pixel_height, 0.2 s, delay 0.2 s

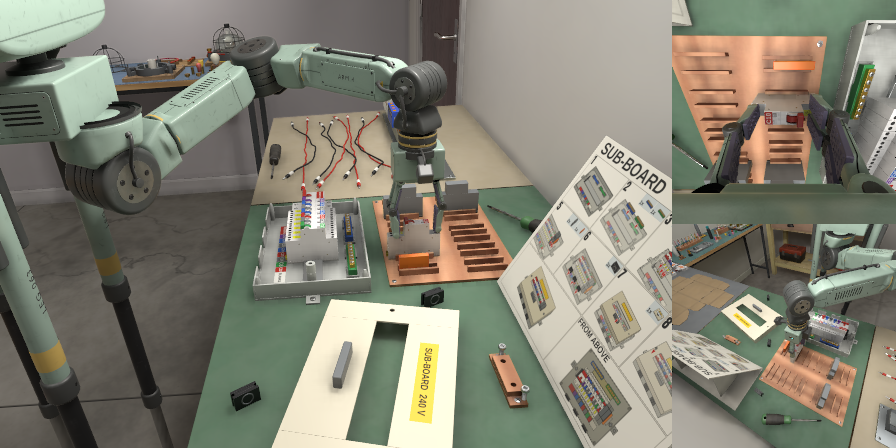R 115 453 844, -1 100 0, -100 -1 -3, 62. Base. Camera 527, -3 47 88, 100 6 0

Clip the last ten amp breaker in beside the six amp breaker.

R415222074500500500459
